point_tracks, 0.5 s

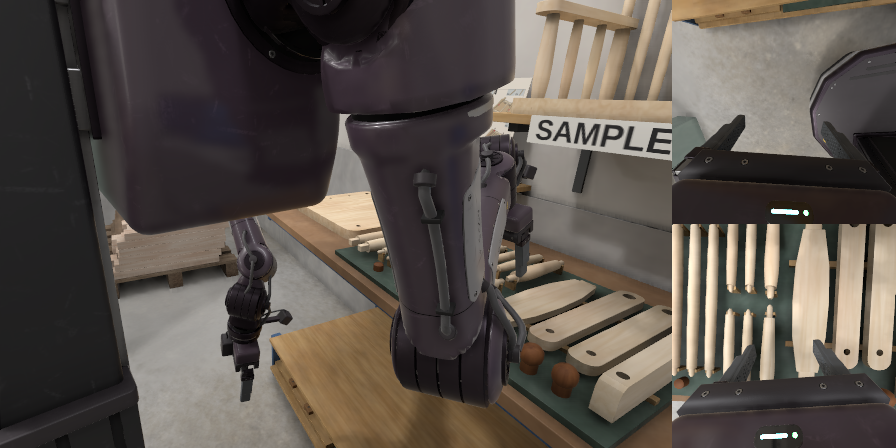R 299 67 698, 26 82 50, 59 28 -76, 82. L -211 330 836, -18 86 47, 35 51 -79, 110. Base. Camera 1162, 3 -95 -32
0: (493.0, 204.1, 0.638)
1: (472.2, 249.8, 0.737)
2: (522.6, 269.1, 0.659)
10: (243.3, 332.4, 0.779)
11: (244.7, 396.9, 0.785)
12: (235.7, 349.0, 0.887)
base: (0.000, 0.000, 0.000)

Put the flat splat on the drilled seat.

0: (545.1, 223.8, 0.668)
1: (516.2, 269.5, 0.760)
2: (566.7, 291.9, 0.677)
10: (243.4, 332.5, 0.779)
11: (244.9, 396.9, 0.785)
12: (235.8, 349.0, 0.887)
